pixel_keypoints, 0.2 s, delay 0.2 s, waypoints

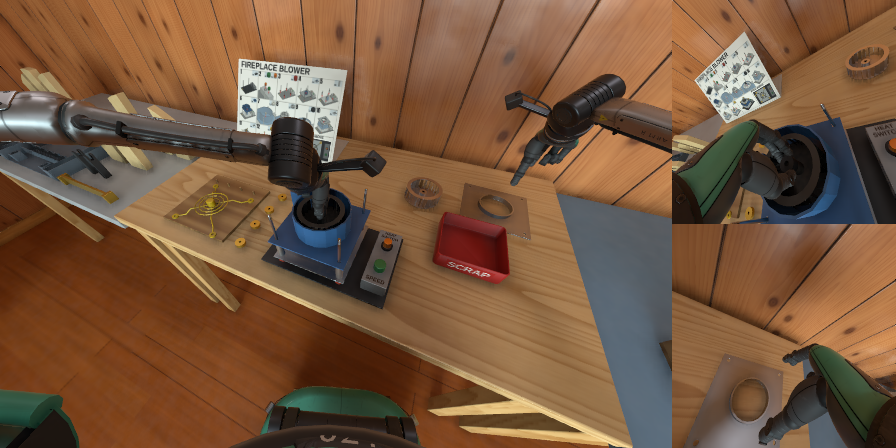R 473 -136 568, 2 66 75, 69 -55 47, 96, tips 15 -12 123, 23 102 125, 6 107 125, -10 40 66, -21 39 60. L -33 -34 479, 1 65 76, -1 76 -65, 17, tips 15 -30 124, 24 -62 125, 6 -62 125, -10 -42 56, -22 -41 51. Base. Head 4 41. Camera 481, -1 -66 -75

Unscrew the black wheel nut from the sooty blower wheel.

R718348501678433503689406498i501503499r500501499l499501500 L479402500488478516479472484t502483495i498510497m499508496r500500500l501500500 B500500500
